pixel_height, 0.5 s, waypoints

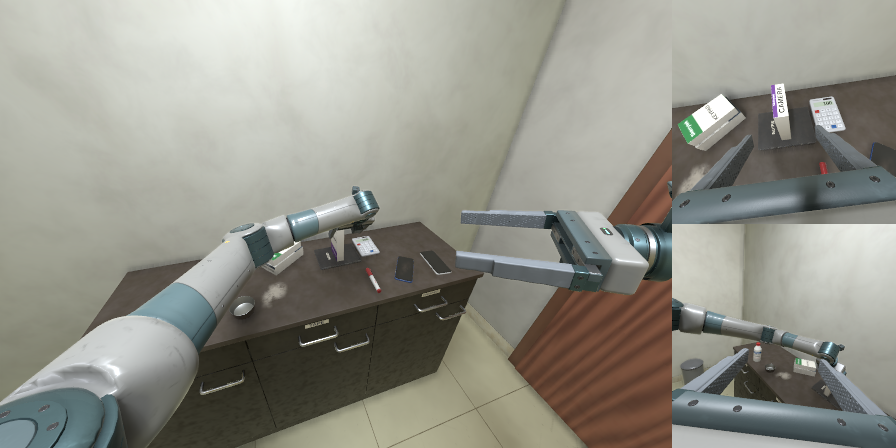R 216 207 308, -86 19 47, 48 -1 88, 128. L 37 491 757, -18 77 61, 96 0 29, 113. Camera 696, 0 51 86, 100 0 0

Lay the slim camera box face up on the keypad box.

R466235489 L337241094501500500463
